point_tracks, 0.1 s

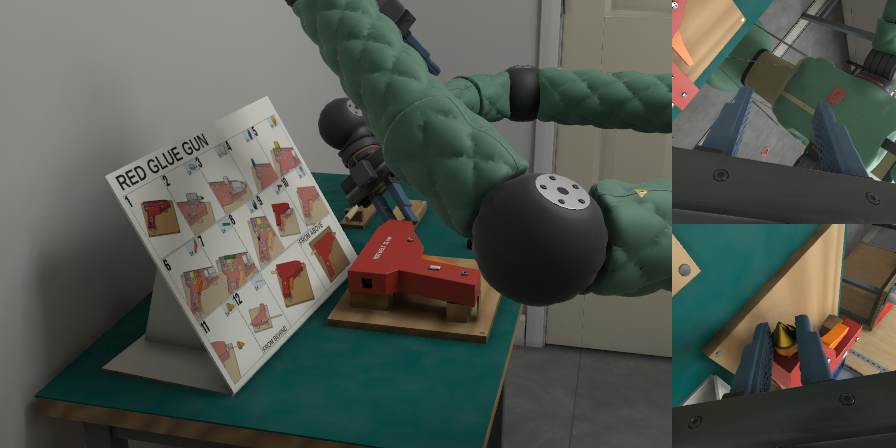R 108 -1 1489, 45 80 -39, 66 -60 -45, 20. L 109 -189 1263, 66 55 51, 64 -77 0, 50. Base. Camera 594, -3 -93 -36
0: (367.6, 163.7, 1.537)
1: (393.9, 229.6, 1.498)
2: (411.4, 214.6, 1.480)
10: (357.8, 25.2, 1.202)
11: (432.0, 63.2, 1.264)
12: (398.8, 103.5, 1.263)
base: (0.000, 0.000, 0.000)

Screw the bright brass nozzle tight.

0: (375.5, 158.3, 1.529)
1: (390.2, 230.1, 1.500)
2: (415.8, 214.9, 1.478)
10: (357.2, 25.7, 1.202)
11: (431.4, 63.6, 1.264)
12: (398.3, 103.9, 1.264)
